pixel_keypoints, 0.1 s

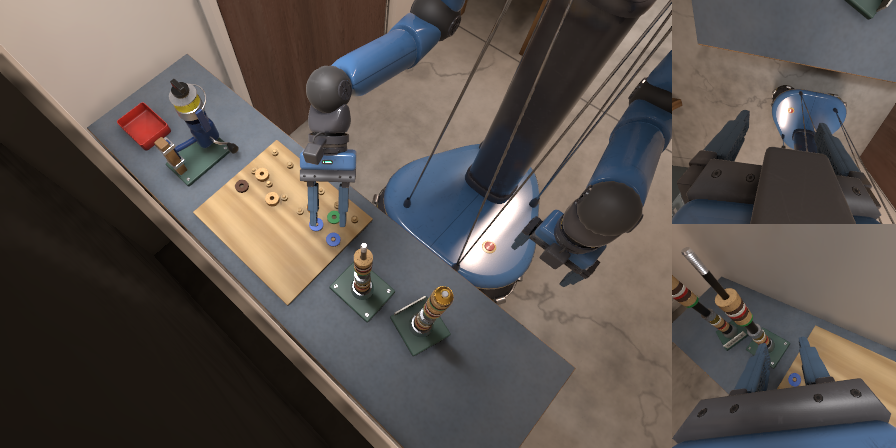R -14 -10 773, -1 95 32, -100 -3 7, 42. L 384 67 787, 5 39 92, -72 -63 30, 94. Base. Camera 892, -5 -39 -92

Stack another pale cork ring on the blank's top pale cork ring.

R479385554489481551459475553 L735517500 B500500500
